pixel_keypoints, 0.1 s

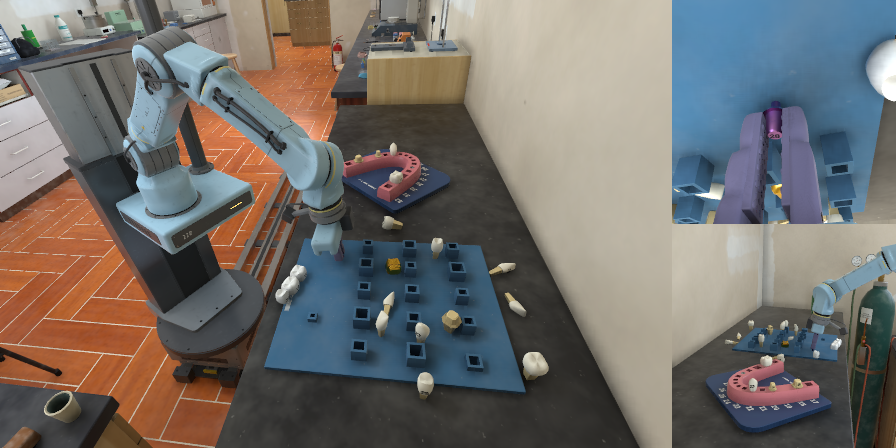R 7 53 685, 23 79 57, 16 -61 78, 10. Camera 491, -6 -79 -61

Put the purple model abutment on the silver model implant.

R488464500501541506503532495
